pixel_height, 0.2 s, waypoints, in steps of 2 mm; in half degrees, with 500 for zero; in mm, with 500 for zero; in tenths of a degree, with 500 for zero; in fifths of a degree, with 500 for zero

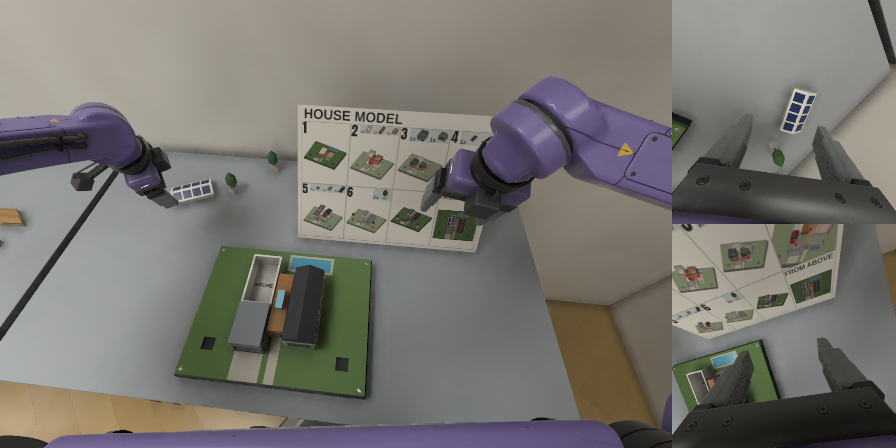R 191 392 306, -5 96 28, 97 11 -22, 80. L -374 502 454, -9 94 34, -41 -34 84, 76. Base. Head -1 55. Camera 1435, 0 82 57, 100 0 0

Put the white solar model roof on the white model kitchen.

R454208521500500500500 L164184466500500500500 B500500454
